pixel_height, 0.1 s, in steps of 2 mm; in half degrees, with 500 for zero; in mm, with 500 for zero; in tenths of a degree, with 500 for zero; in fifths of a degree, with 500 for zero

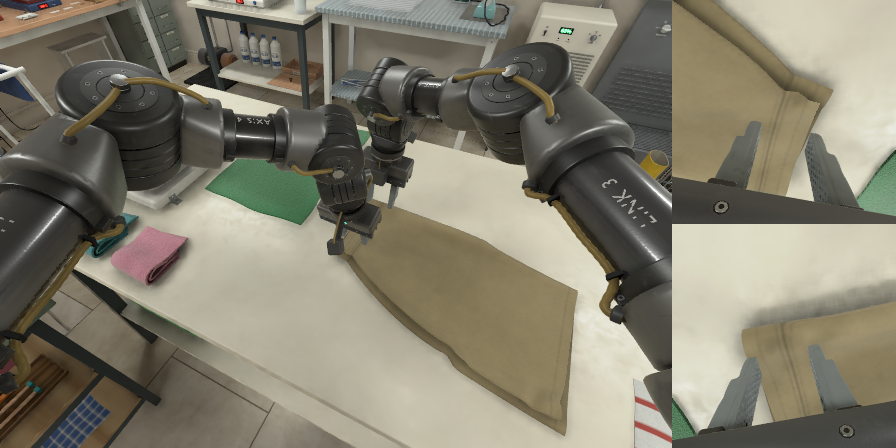R 106 525 554, 0 100 -1, 88 0 -48, 44. L 40 523 441, 15 95 27, -88 0 48, 41. Base. Head -5 48. Camera 1439, 0 74 67, 100 0 0

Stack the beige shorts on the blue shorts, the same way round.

R379200455 L354235456500500500500 B500500500 E500500
